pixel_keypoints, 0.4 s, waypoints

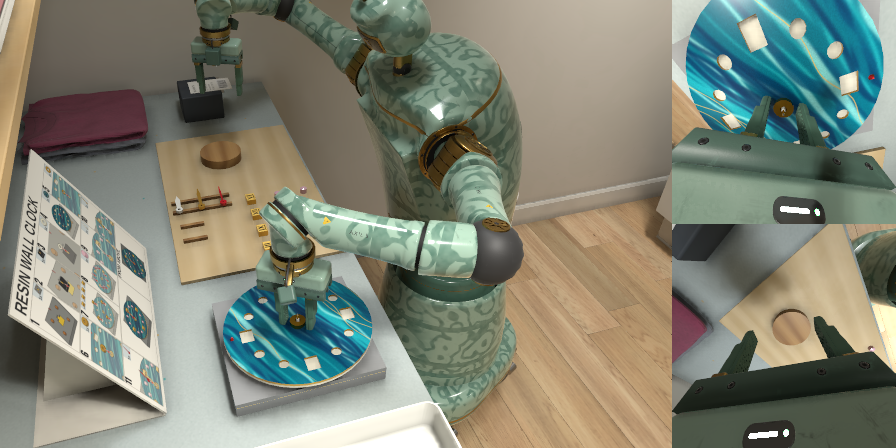R -280 -329 1524, -2 80 60, 100 7 -7, 80. L -65 157 1043, 1 80 60, -96 -16 22, 36. Base. Camera 820, 1 -80 -60

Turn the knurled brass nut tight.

R380226500 L457558500445636499478642503 B500500500
